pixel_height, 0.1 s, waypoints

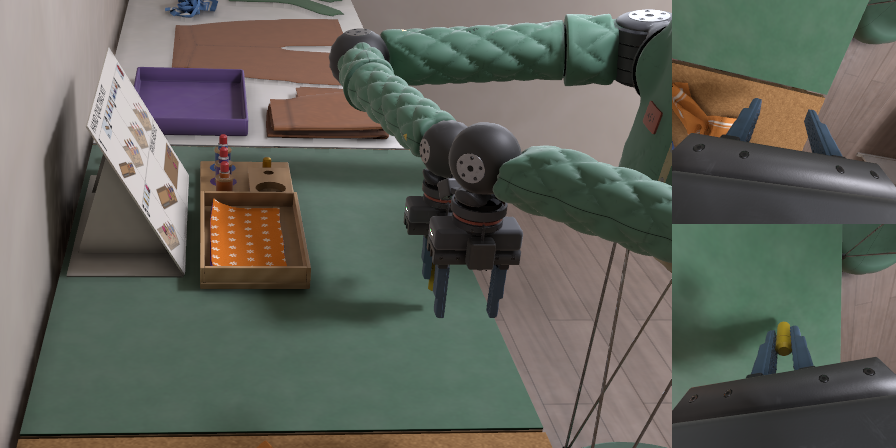R 209 824 1588, 0 100 0, 99 0 10, 18. L 211 710 1270, 0 100 0, 99 0 11, 59. Camera 891, 3 43 90, 100 -6 0

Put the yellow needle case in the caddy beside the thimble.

R423238107500499500494 L465305182499500500500
